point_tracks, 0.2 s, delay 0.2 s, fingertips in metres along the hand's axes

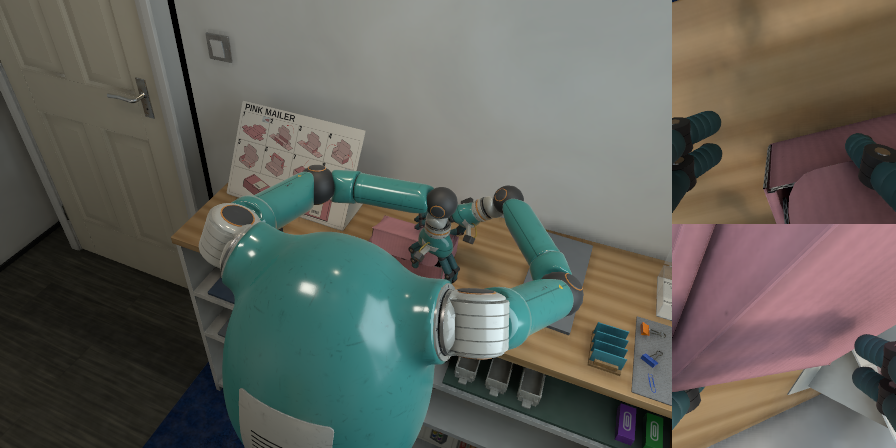R 264 13 1484, -68 31 67, -73 -33 -59, 90, tips 0 -55 146, 12 53 147, -12 53 147. L 242 125 1379, 2 74 68, -72 -46 52, 80, tips 0 49 146, 12 -48 146, -12 -48 146. Base. Camera 1890, -1 -76 -65
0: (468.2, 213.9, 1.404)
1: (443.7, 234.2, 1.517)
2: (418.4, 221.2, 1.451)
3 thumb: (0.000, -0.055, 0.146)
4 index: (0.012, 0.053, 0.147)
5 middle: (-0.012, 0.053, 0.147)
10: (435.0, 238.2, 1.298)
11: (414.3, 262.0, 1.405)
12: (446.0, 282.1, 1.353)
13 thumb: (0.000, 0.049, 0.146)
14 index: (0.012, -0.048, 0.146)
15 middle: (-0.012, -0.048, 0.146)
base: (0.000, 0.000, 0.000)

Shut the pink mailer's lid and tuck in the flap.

0: (467.6, 214.1, 1.404)
1: (441.5, 233.8, 1.512)
2: (419.7, 222.3, 1.455)
3 thumb: (0.000, -0.048, 0.146)
4 index: (0.012, 0.052, 0.147)
10: (433.3, 236.6, 1.292)
11: (415.2, 253.4, 1.411)
12: (447.0, 275.2, 1.362)
13 thumb: (0.000, 0.051, 0.146)
14 index: (0.012, -0.048, 0.147)
15 middle: (-0.012, -0.049, 0.146)
